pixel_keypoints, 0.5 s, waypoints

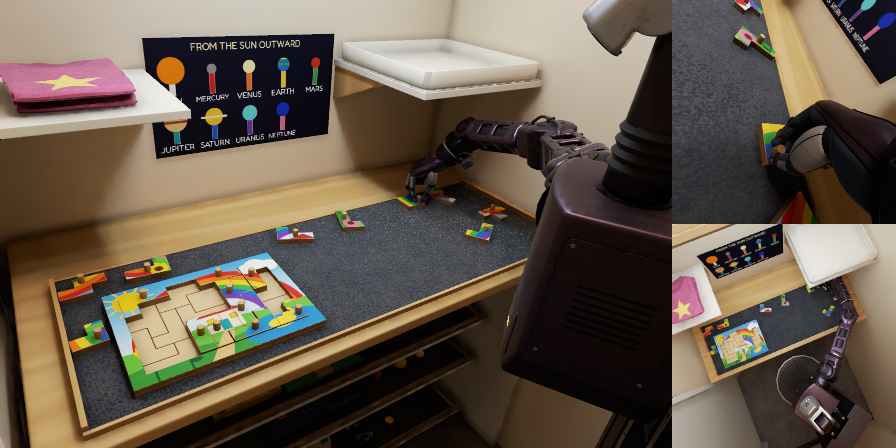R 214 -70 1245, -7 87 49, -99 -11 6, 6, tips 12 29 105, 20 48 106, 6 48 105, -8 34 53, -18 33 47. Base. Camera 572, 7 -87 -49

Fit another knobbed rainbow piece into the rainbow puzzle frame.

R584371475581440477573439476t500503499i499498499m500498500r500500501l500500501 B500500500
